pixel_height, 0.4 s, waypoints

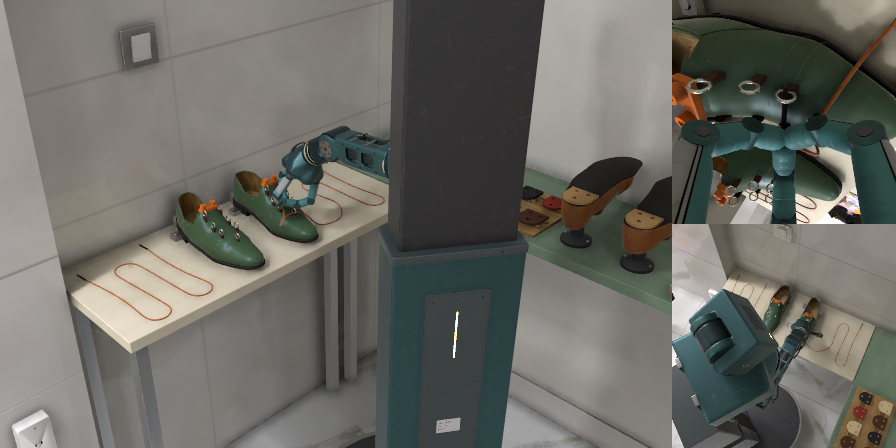R -131 860 1620, -45 89 9, 35 27 -90, 0, tips 0 -7 138, 7 4 138, -6 4 136. Base. Camera 934, -1 49 87, 100 1 0

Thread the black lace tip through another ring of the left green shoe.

R287202070500500500500t500509494i489494492m508496493 B500500500
